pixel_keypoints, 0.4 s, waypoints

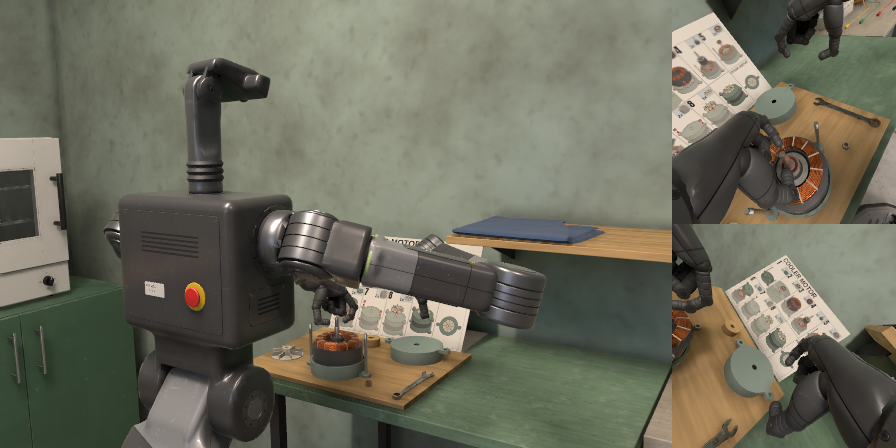R 200 197 1517, 13 90 43, 0 -43 90, 36, tips 16 12 113, 15 84 118, 7 43 74, -10 41 66, -21 39 60. L 3 242 1552, 16 97 -17, -90 7 -43, 20, tips 15 -23 106, 17 -70 108, 6 -45 63, -10 -43 56, -22 -42 51. Base. Camera 595, -2 -99 -15

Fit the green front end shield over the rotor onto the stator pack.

R602564534596638532598625524t501508493i501490489m500500499r500500500l500500499 L498553509501628507517624511t500504500i499494500m500501510r500503507l501502507 B500500500
